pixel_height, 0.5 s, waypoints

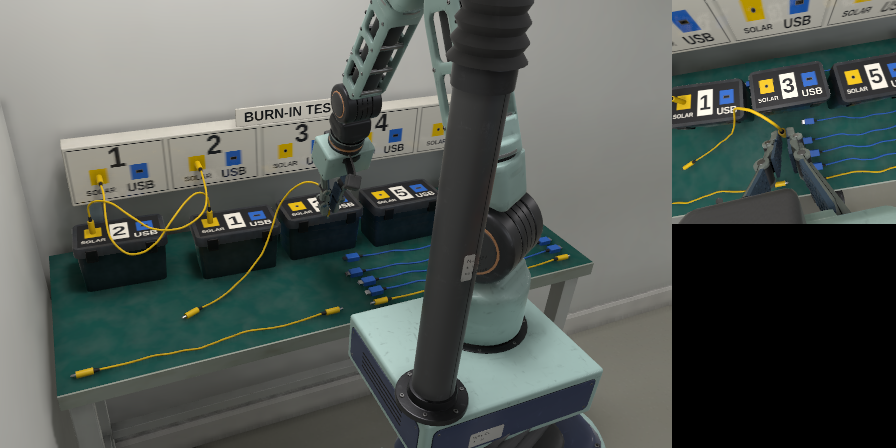R 9 617 1092, -13 92 38, 88 -6 46, 10. Camera 795, 2 52 85, 100 -4 0

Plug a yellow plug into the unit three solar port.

R301190160515509515490
